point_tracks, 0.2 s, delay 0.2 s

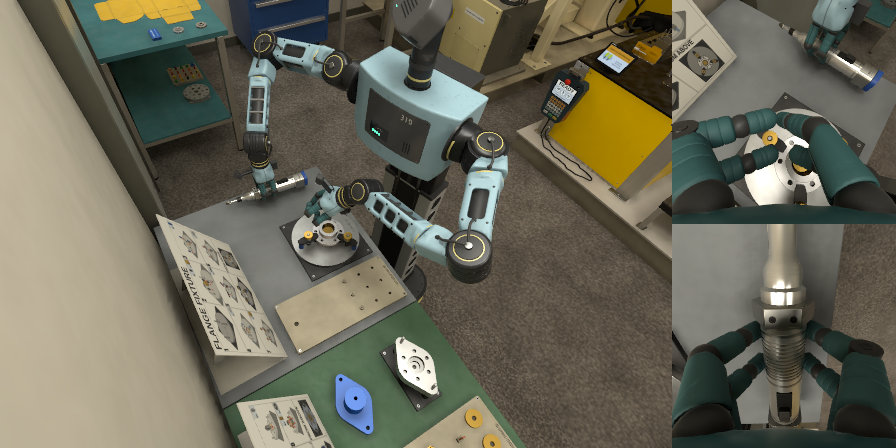R -245 -118 1375, -1 59 81, -44 -73 52, 30, tips 18 -23 130, 19 23 130, -19 24 130, -19 -24 130. L -74 -50 1155, -69 14 71, 42 -72 55, 0, tips 1 -1 132, 19 -13 105, -19 -12 105, -19 12 105. Base. Camera 1079, 5 -59 -81
0: (260.1, 165.2, 1.278)
1: (267.7, 194.4, 1.361)
2: (262.7, 184.5, 1.388)
3: (0.018, -0.023, 0.130)
4: (0.019, 0.023, 0.130)
5: (-0.019, 0.024, 0.130)
6: (-0.019, -0.024, 0.130)
10: (338.3, 198.2, 1.070)
11: (311.5, 203.6, 1.161)
12: (308.4, 208.3, 1.150)
13: (0.001, -0.001, 0.132)
14: (0.019, -0.013, 0.105)
15: (-0.019, -0.012, 0.105)
16: (-0.019, 0.012, 0.105)
base: (0.000, 0.000, 0.000)

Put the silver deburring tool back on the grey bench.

0: (261.0, 168.7, 1.290)
1: (268.0, 195.8, 1.378)
2: (264.5, 188.9, 1.396)
3: (0.018, -0.001, 0.123)
4: (0.020, -0.011, 0.114)
5: (-0.018, -0.011, 0.112)
6: (-0.019, 0.012, 0.110)
10: (338.6, 198.3, 1.070)
11: (311.8, 203.6, 1.160)
12: (308.7, 208.3, 1.149)
13: (0.001, 0.000, 0.132)
